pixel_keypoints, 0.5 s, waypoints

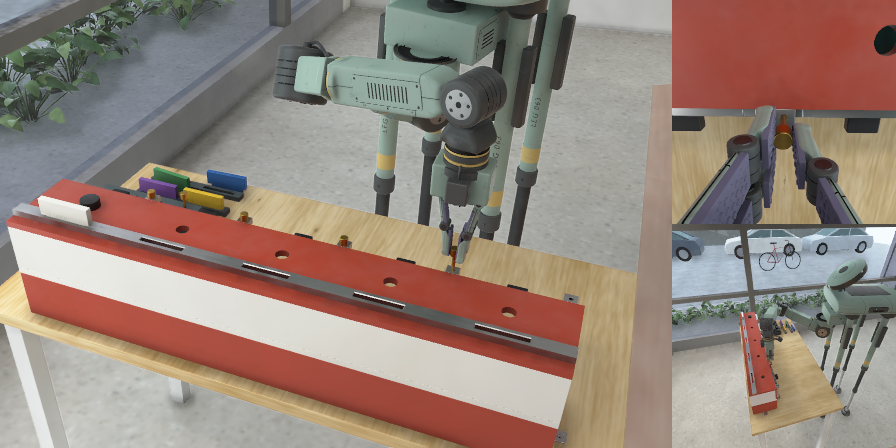R 182 32 1146, -1 82 57, -93 -21 29, 11. Base. Camera 1679, 2 -83 -56

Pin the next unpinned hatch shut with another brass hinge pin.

R624455516621555516609550513 B500500500
